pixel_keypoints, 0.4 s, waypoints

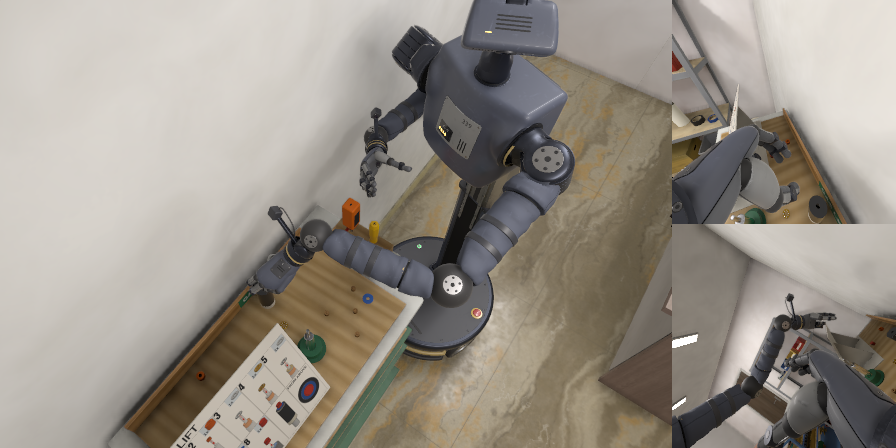R 144 -125 1365, 57 51 -64, -82 41 -39, 96, tips 15 -12 123, 21 106 124, 4 106 125, -13 107 122, -28 104 102. L -187 127 1286, -36 20 91, 60 -70 39, 35, tips 15 -22 124, 24 -72 125, 6 -72 125, -10 -40 66, -21 -39 60. Camera 1500, -2 -51 -86

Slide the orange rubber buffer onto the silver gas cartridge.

R526399500570416500536441500 L426564516424559515407587513t500501500i500499499m500500500r500501500l501499500
